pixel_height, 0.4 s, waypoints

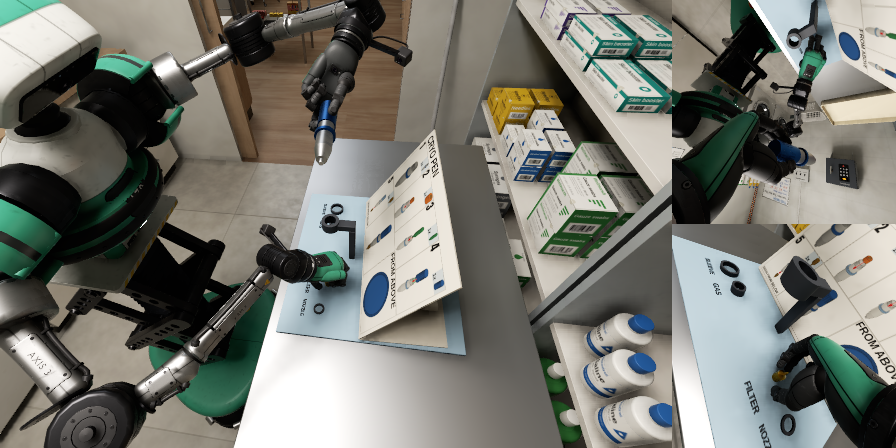R -45 675 384, 0 100 0, 84 0 54, 28, tips 15 25 124, 23 68 125, 6 69 125, -10 40 66, -22 39 59. L -22 274 453, -13 1 -99, 53 -85 -7, 20, tips 14 -29 125, 23 -64 125, 6 -64 125, -10 -43 56, -22 -42 51. Base. Camera 704, -3 77 64, 100 3 0

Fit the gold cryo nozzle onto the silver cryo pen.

R327279029500500500488t500507500i500492500m500493500r500500500l500500500 L327116430500500500485t504470488i498518493m499516493r500500500l500500500 B500500500
